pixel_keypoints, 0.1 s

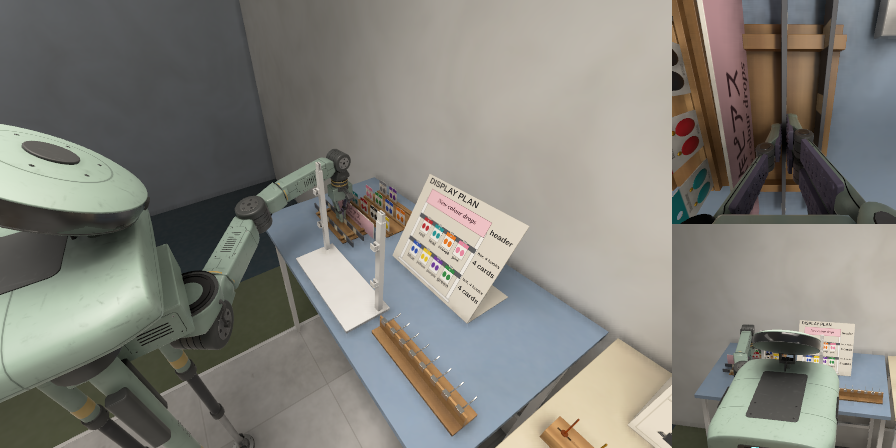R 23 -33 1234, 6 80 60, -88 33 -35, 4. Base. Camera 747, -7 -80 -60

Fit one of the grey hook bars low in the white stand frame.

R502441488505478487502480491
